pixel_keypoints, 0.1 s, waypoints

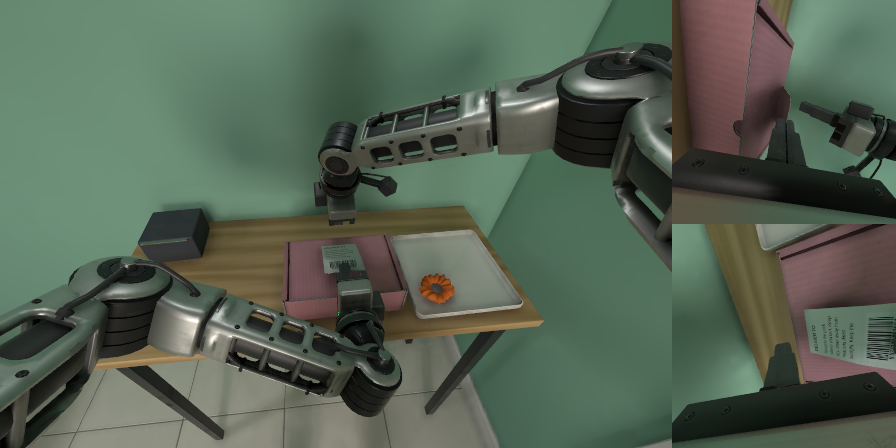R 2 -12 592, -4 48 88, 11 88 -47, 0. L 16 88 513, -11 -46 88, -3 -88 -47, 0. Base. Camera 528, 0 -74 -68

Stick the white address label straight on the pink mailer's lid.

R504461501499500502500513502 L519649515 B500500500
